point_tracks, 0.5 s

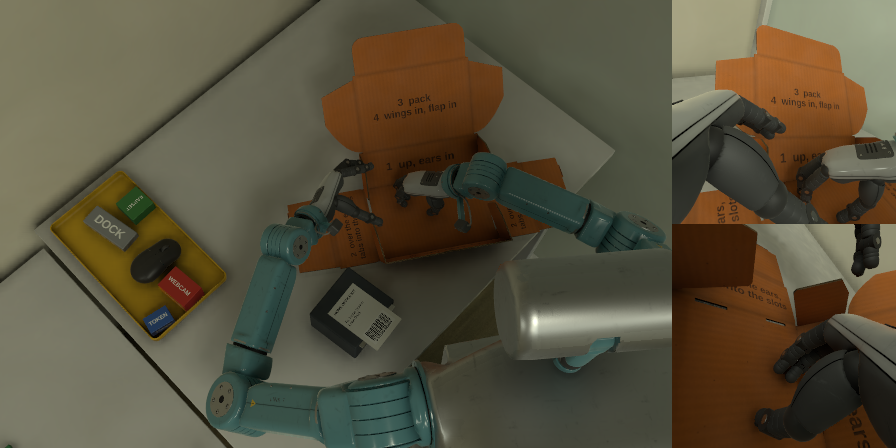R 168 -38 1547, 0 40 92, -89 -41 18, 41, tips 15 19 124, 21 74 126, 4 75 125. L 67 -59 1439, 85 4 53, 17 92 -34, 96, tips 15 12 123, 21 -101 126, 4 -106 125. Base. Camera 2180, -1 -40 -92
0: (422.7, 178.1, 1.437)
1: (430.3, 210.6, 1.542)
2: (403.2, 198.7, 1.553)
3: (0.015, 0.019, 0.124)
4: (0.021, 0.074, 0.126)
5: (0.004, 0.075, 0.125)
10: (316.2, 187.8, 1.375)
11: (376.0, 220.0, 1.419)
12: (364.6, 164.7, 1.459)
13: (0.015, 0.012, 0.123)
14: (0.021, -0.101, 0.126)
15: (0.004, -0.106, 0.125)
base: (0.000, 0.000, 0.000)

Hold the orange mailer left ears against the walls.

0: (422.1, 181.0, 1.447)
1: (429.6, 213.1, 1.551)
2: (403.5, 201.6, 1.563)
3: (0.016, 0.020, 0.124)
4: (0.021, 0.072, 0.125)
5: (0.004, 0.074, 0.125)
10: (307.8, 174.6, 1.415)
11: (373.1, 201.2, 1.428)
12: (362.1, 150.0, 1.480)
13: (0.015, 0.013, 0.123)
14: (0.021, -0.106, 0.124)
